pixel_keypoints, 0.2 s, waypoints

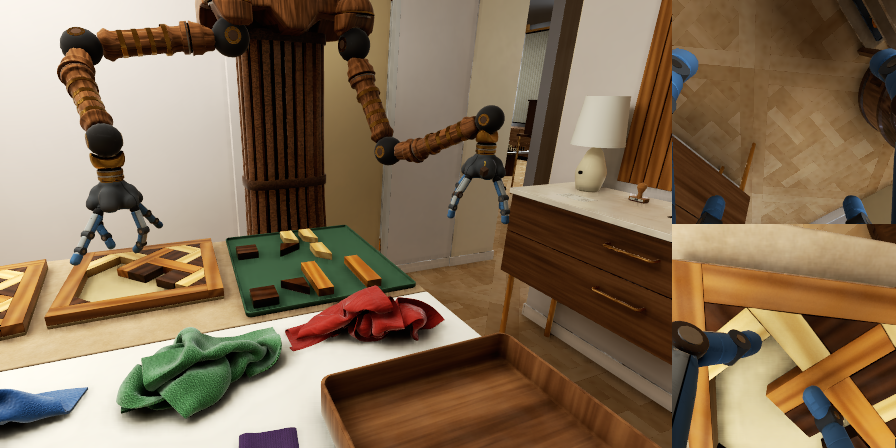R -582 57 1047, -1 95 32, 96 10 -26, 64, tips 0 -42 179, 141 0 162, 0 42 179, -143 0 160. L 461 -48 1243, -1 95 32, -90 13 -41, 195, tips 0 110 179, 110 0 179, 0 -110 179, -110 0 179. Base. Camera 466, 1 -95 -32

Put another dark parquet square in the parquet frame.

R305465513296525509326528517t500500500i504500496m500500500r498500498 L645422500614482500664471500 B500500500
